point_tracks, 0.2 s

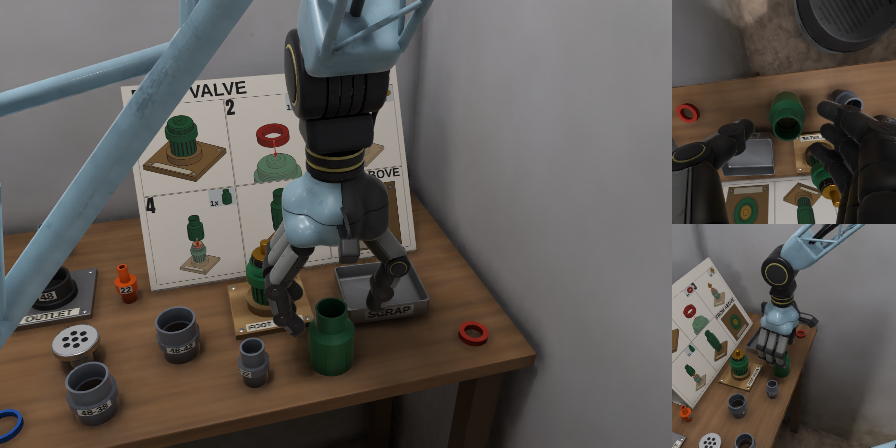R -1 90 673, 0 83 55, -100 5 -8, 83, tips 0 -50 176, 30 48 178, 0 57 178, -30 48 178. Camera 548, 0 -84 -55
0: (334.2, 213.7, 0.607)
1: (377.2, 295.5, 0.677)
2: (291.0, 300.9, 0.669)
3: (0.000, -0.050, 0.176)
4: (0.030, 0.048, 0.178)
5: (0.000, 0.057, 0.178)
6: (-0.030, 0.048, 0.178)

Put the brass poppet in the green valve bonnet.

0: (334.6, 178.6, 0.584)
1: (378.5, 267.4, 0.654)
2: (289.9, 272.3, 0.646)
3: (0.000, -0.051, 0.176)
4: (0.030, 0.049, 0.178)
5: (0.000, 0.055, 0.178)
6: (-0.030, 0.049, 0.178)
